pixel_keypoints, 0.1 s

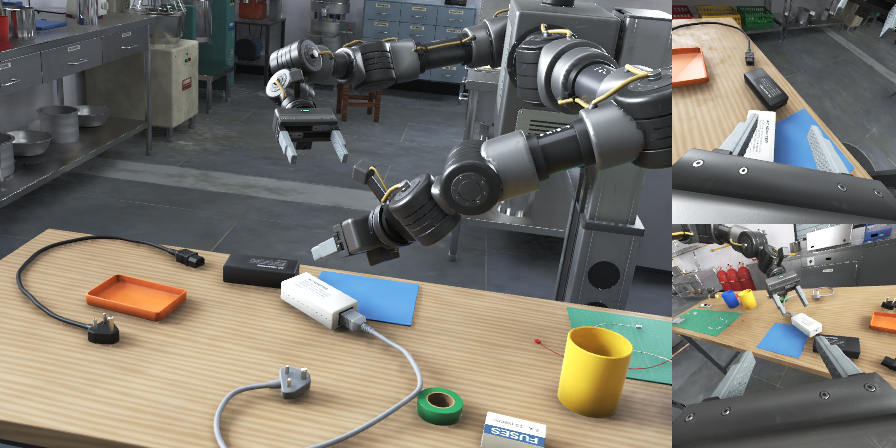R -32 -123 1362, 28 66 -70, -94 5 -33, 85. L 7 36 1161, -53 26 81, 80 -17 58, 69. Camera 555, 7 -93 -36

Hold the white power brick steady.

R465340500 L556537480528556482481578473
